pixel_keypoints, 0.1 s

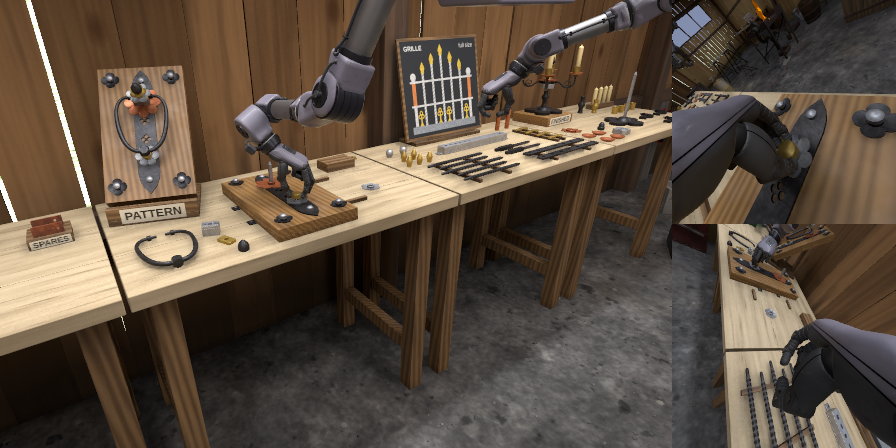R 485 -329 1337, 2 90 43, -99 -3 12, 7, tips 15 31 109, 22 61 110, 5 44 74, -11 40 66, -27 37 60. L -110 -86 1204, 6 90 42, -100 3 9, 22, tips 15 -28 124, 22 -66 126, 5 -64 125, -12 -43 55, -28 -41 51. Base. Camera 1323, -3 -90 -43

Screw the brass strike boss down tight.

R660280500658340500652340499t500501500i500500500m500500499r500500499l500501499 L455389498455453498465452499t500498500i500501499m500500500r500501501l500501501
